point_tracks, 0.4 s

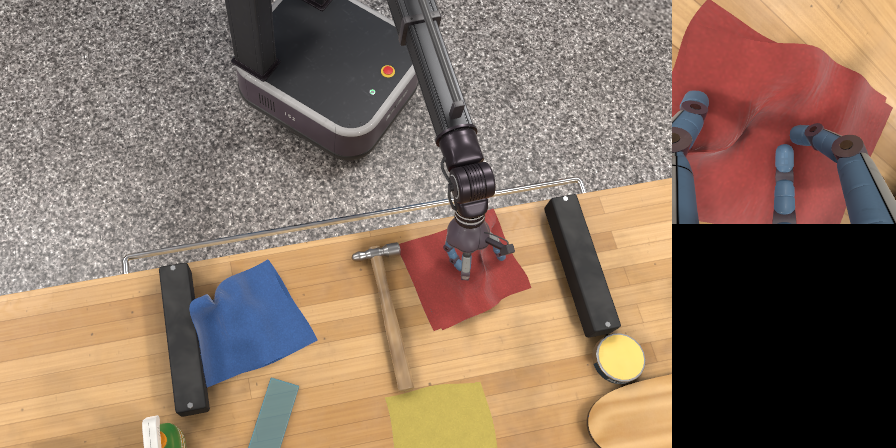R 275 93 1586, 8 69 72, -94 30 -19, 57, tips 0 -84 146, 13 8 146, -9 6 145. Camera 2419, 3 -37 -93
0: (467.8, 227.8, 1.500)
1: (481.2, 261.1, 1.594)
2: (448.3, 272.4, 1.579)
3: (0.000, -0.084, 0.146)
4: (0.013, 0.008, 0.146)
5: (-0.009, 0.006, 0.145)

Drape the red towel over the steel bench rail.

0: (465.7, 227.9, 1.502)
1: (481.0, 260.5, 1.595)
2: (447.4, 272.2, 1.582)
3: (0.000, -0.083, 0.146)
4: (0.013, 0.008, 0.147)
5: (-0.012, 0.007, 0.147)
